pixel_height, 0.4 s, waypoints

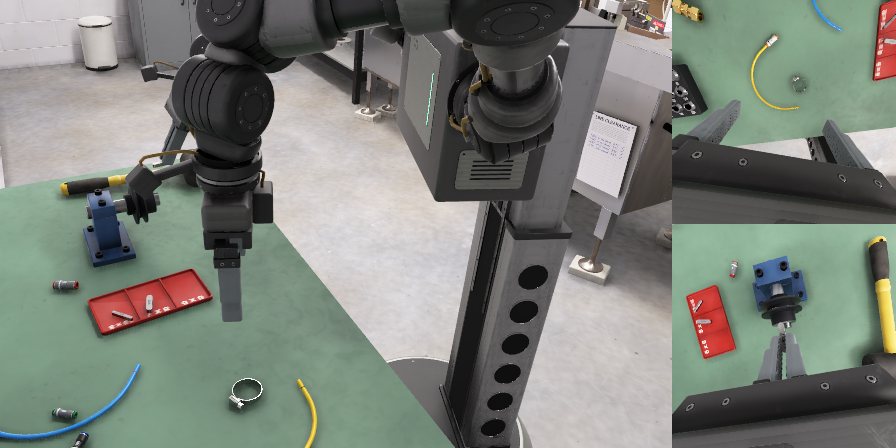R -296 488 1016, -41 89 -21, -45 0 89, 7. L -99 406 541, 0 100 0, -10 0 99, 110. Camera 653, 2 52 85, 100 -4 0

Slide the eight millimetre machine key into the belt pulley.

R173174126500500500493 L233275247
